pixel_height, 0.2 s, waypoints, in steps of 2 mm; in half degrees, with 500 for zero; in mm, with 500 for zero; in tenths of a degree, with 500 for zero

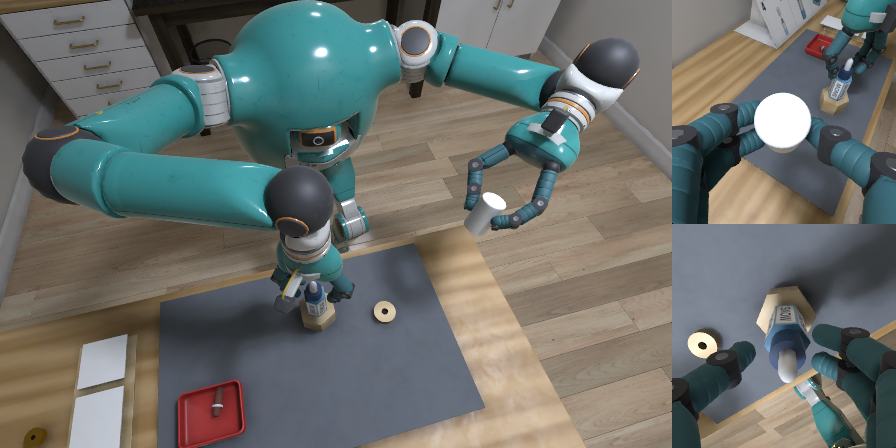R -41 525 218, 0 100 0, -94 0 33, 40, tips 0 -30 146, 12 28 146, -12 28 147. L 202 400 282, -61 51 -60, -70 0 72, 25, tips 0 21 145, 12 -20 146, -12 -21 146. Base. Camera 1496, -1 84 55, 100 1 0

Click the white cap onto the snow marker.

R314288486499454500499t500500500i500500500 L486209548500500500485t500475489i500522491m500519493 B499500500
